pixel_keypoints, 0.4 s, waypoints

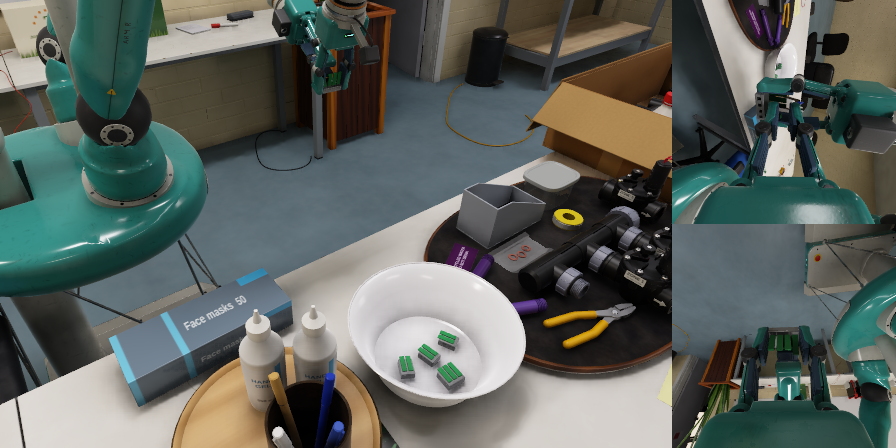R -10 -255 828, -17 57 81, -87 30 -39, 37. L -20 -282 819, 44 85 -30, 25 -43 -87, 13. Camera 1295, 0 -79 -61

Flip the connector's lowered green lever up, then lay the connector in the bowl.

R506195500504284498482291502 L462188489492252490488272491
